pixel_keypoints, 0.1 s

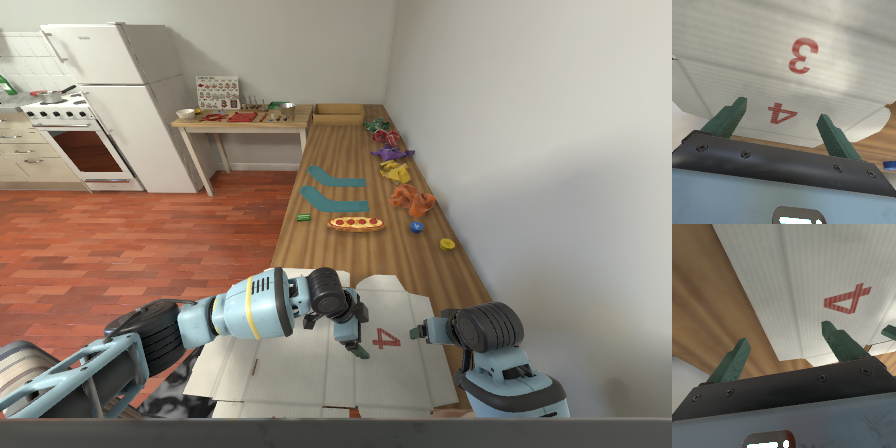R 245 275 554, -4 51 86, -100 -7 0, 100. L 70 277 580, 44 68 58, 5 -67 75, 99. Base. Head 0 41. Camera 638, 0 -75 -66

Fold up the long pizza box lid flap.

R622657501621668501573663501 L515635529531631528534706523 B500500500 E500501
